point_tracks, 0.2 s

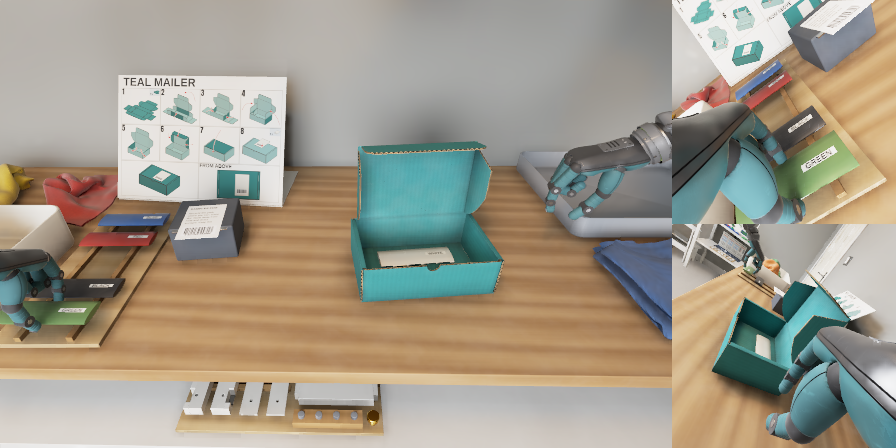R 389 -26 650, -24 78 57, -95 -30 2, 14, tips 15 27 124, 15 67 125, 7 43 74, -10 40 66. L -441 129 580, 1 83 55, 0 55 -83, 27, tips 15 -17 124, 15 -74 125, 6 -44 67, -10 -41 60. Base. Camera 471, -1 -83 -55
0: (608.7, 144.7, 0.581)
1: (572.4, 211.0, 0.650)
2: (553.4, 205.0, 0.651)
3: (0.015, 0.027, 0.124)
4: (0.015, 0.067, 0.125)
5: (0.007, 0.043, 0.074)
6: (-0.010, 0.040, 0.066)
10: (7.1, 244.5, 0.514)
11: (35.2, 319.4, 0.561)
12: (54.8, 296.6, 0.600)
13: (0.015, -0.017, 0.124)
14: (0.015, -0.074, 0.125)
15: (0.006, -0.044, 0.067)
16: (-0.010, -0.041, 0.060)
base: (0.000, 0.000, 0.000)

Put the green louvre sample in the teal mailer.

0: (608.5, 144.7, 0.581)
1: (572.3, 211.0, 0.650)
2: (553.2, 205.0, 0.651)
3: (0.015, 0.026, 0.125)
4: (0.016, 0.068, 0.125)
5: (0.006, 0.043, 0.074)
10: (7.2, 222.3, 0.495)
11: (39.8, 298.0, 0.548)
12: (53.7, 282.6, 0.575)
13: (0.015, -0.023, 0.123)
14: (0.016, -0.068, 0.124)
